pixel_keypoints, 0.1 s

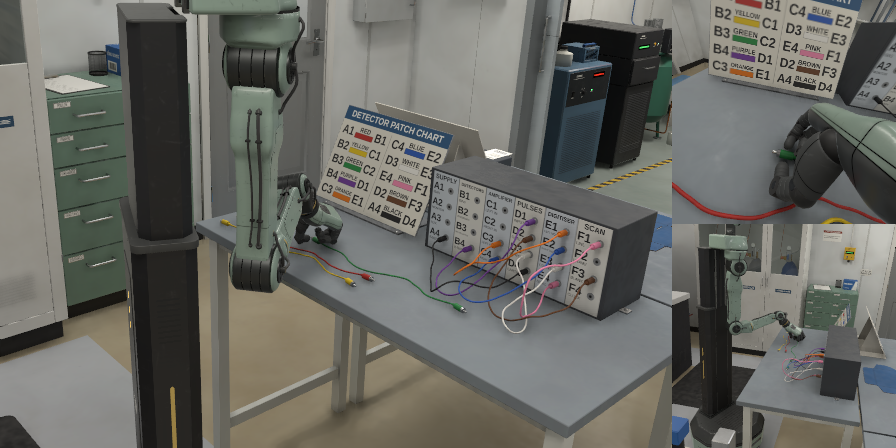R -60 46 2092, -24 71 66, 87 -15 48, 13, tips 22 33 128, 24 79 130, 8 53 90, -13 48 80. Base. Camera 831, 4 -93 -37

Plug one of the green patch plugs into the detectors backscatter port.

R487480501470529500483525502t500500500i500500500m500500500r500500500 B500500500
